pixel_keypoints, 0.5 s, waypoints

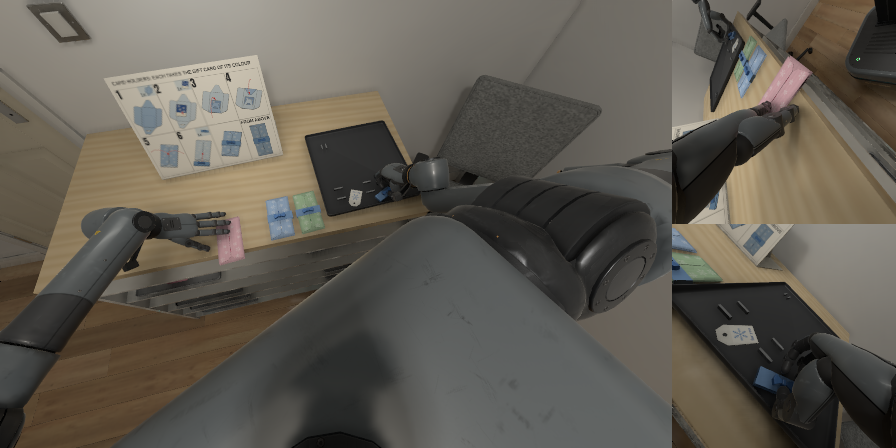R 166 -109 787, 0 45 89, -48 -78 39, 9, tips 17 29 108, 25 64 109, 6 44 75, -13 40 67. L -437 34 719, -33 19 92, -91 21 -37, 49, tips 71 -87 87, 34 -149 88, 6 -156 97, -22 -148 92. Base. Camera 1529, 0 -45 -89

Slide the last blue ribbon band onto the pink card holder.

R557414505551453507548448502t500504500i500496500m500500499r500500500 L346506507343520506366513503i500499496m500503504r500500500 B500500500
